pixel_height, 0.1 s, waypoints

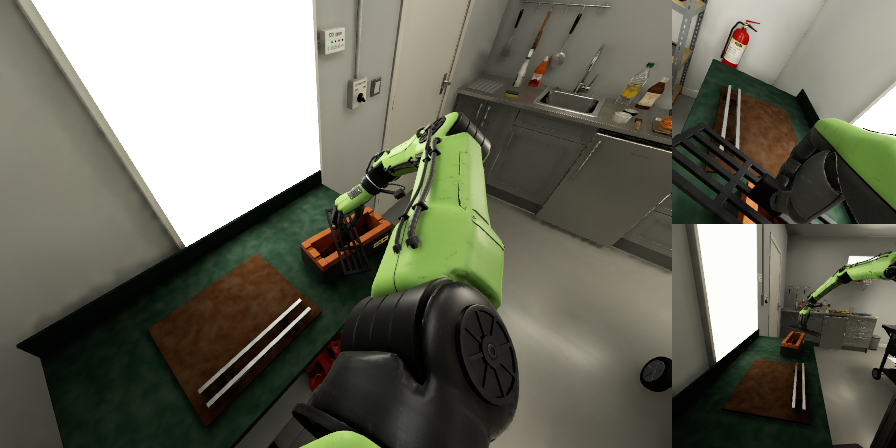R 32 571 559, -10 99 -4, -94 -11 -33, 6, tips 16 37 124, 19 58 126, 3 57 125, -12 52 122. Base. Head -60 45. Camera 831, 0 70 71, 100 0 0

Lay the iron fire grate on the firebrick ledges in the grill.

R345226261500501500494t501531485i501478491m502491495r500500500
